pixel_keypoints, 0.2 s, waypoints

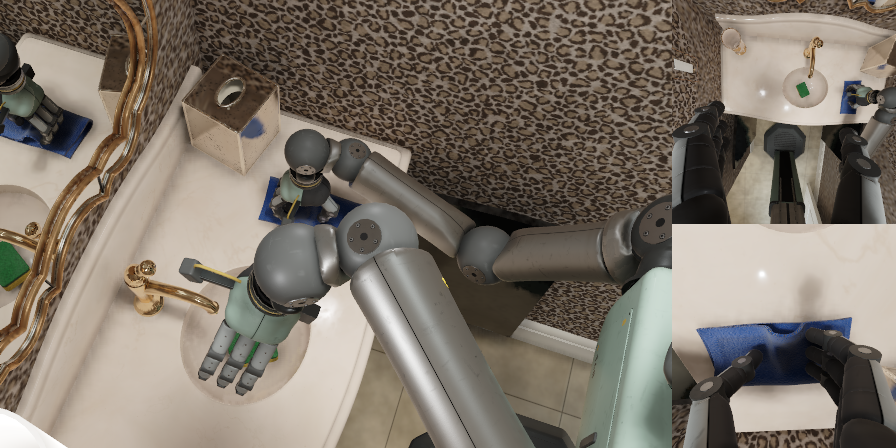R -60 -25 1597, -5 42 91, -95 -29 8, 49, tips 0 -34 145, 23 33 147, 0 33 147, -23 33 147. L -103 113 961, -28 32 90, 32 -86 41, 126, tips 0 76 145, 23 -74 147, 0 -74 147, -23 -74 147. Camera 2349, 4 -42 -91

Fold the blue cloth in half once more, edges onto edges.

R469441507486491507451475507t500500500i500500500m500500500r500500500 L433603501434559501389727500
